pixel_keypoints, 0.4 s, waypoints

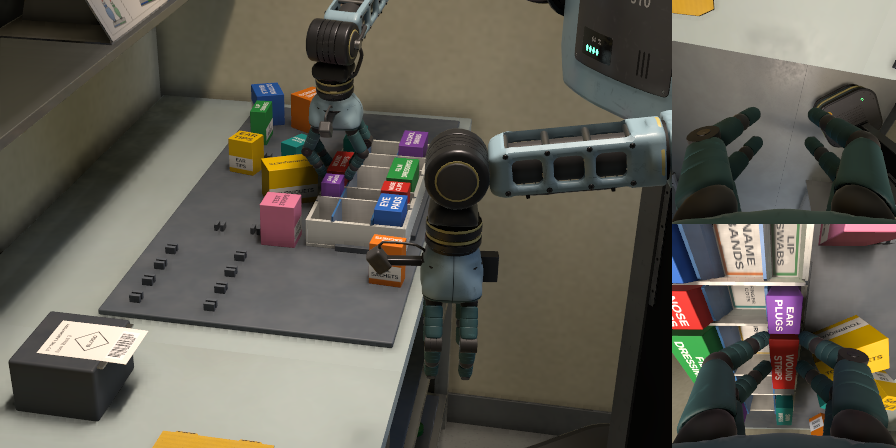R 4 -96 1805, 4 82 57, -98 -7 17, 26, tips 19 -21 131, 19 21 131, -19 21 131, -19 -22 131. L 124 141 1232, 0 90 44, 6 -44 89, 49, tips 19 32 131, 19 -32 131, -19 -32 131, -19 32 131. Base. Camera 810, 0 -89 -45

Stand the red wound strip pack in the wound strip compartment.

R498323502511420503493418502t500506499i500492498m500493498r500507498 L615545500t500500500i500500500m500500500r500500500 B500500500
